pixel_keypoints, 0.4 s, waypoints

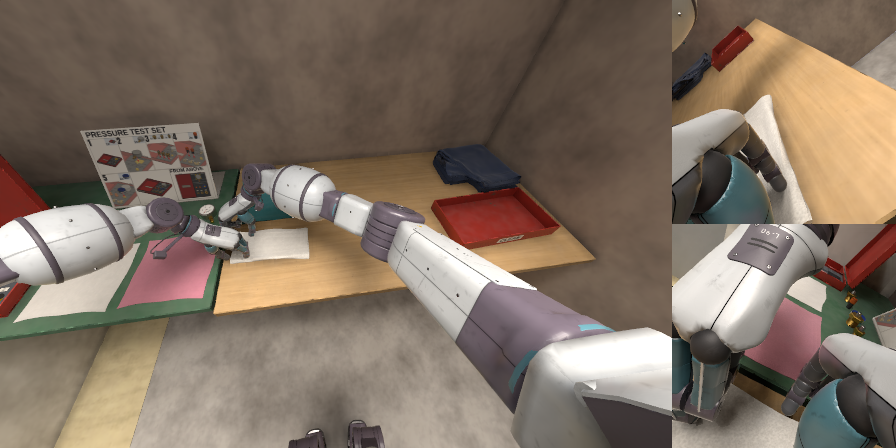R -347 34 844, 0 71 71, -99 8 -9, 26, tips 21 26 153, 22 91 155, 9 54 93. L -344 108 787, 1 56 83, -99 11 -6, 26, tips 21 -26 153, 22 -90 155, 9 -54 93. Base. Camera 698, 0 -64 -77

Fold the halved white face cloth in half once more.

R395477503t500500501i500500500m500500500 L385520502391548502407544503t500500500i500500499m500500500 B500500500
